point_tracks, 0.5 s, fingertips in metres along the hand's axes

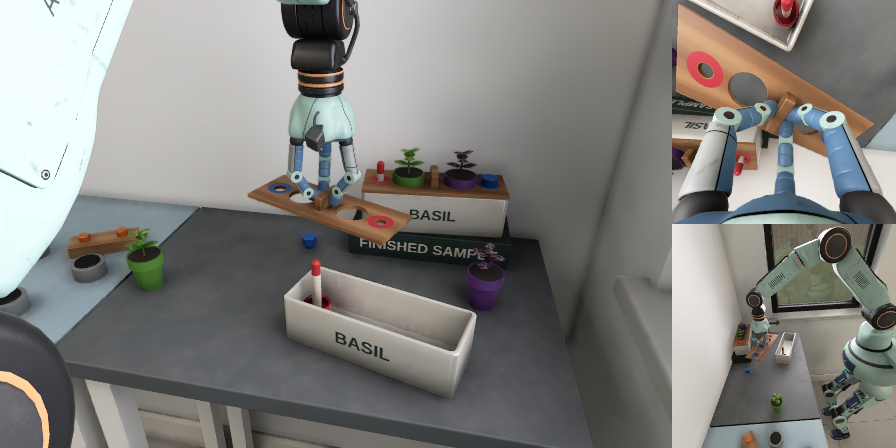R -17 -43 715, 1 88 48, -83 -26 49, 7, tips 0 -16 146, 5 7 143, -6 7 143. Base. Camera 1261, -1 -88 -48
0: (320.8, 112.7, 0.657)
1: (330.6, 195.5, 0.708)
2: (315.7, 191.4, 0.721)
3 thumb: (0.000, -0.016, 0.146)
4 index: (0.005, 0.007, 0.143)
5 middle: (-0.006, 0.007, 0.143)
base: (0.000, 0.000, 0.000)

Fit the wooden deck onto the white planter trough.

0: (332.9, 107.7, 0.622)
1: (336.3, 196.1, 0.670)
2: (331.8, 190.4, 0.687)
3 thumb: (0.000, 0.001, 0.137)
4 index: (-0.007, -0.004, 0.134)
5 middle: (0.006, -0.003, 0.134)
